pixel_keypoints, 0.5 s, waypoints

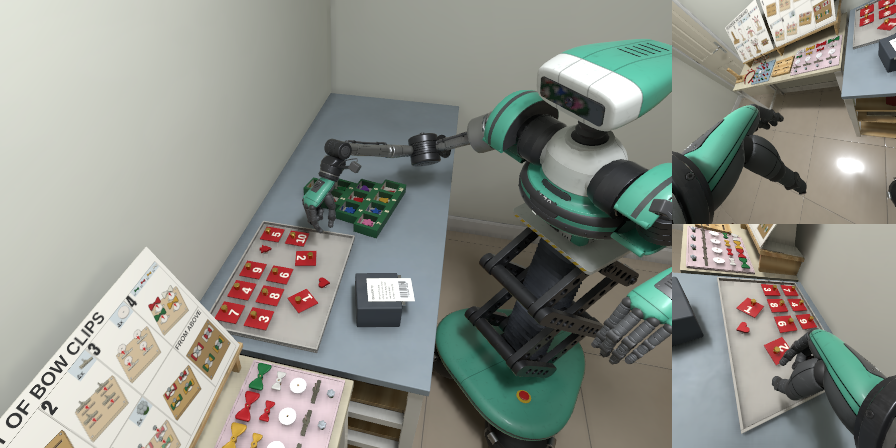R -32 6 1292, 20 86 46, -81 41 -41, 10, tips 15 29 125, 15 64 126, 6 44 75, -10 40 66, -22 39 60. L 475 176 733, 1 76 65, 91 -28 31, 96, tips 15 12 123, 21 -106 124, 4 -106 125, -13 -107 122, -28 -104 102. Base. Camera 928, 0 -77 -64

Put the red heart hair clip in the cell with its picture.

R469512426487565423482573421t500501500i500500500m500500500r501500500l500500500 L821584500 B500500500
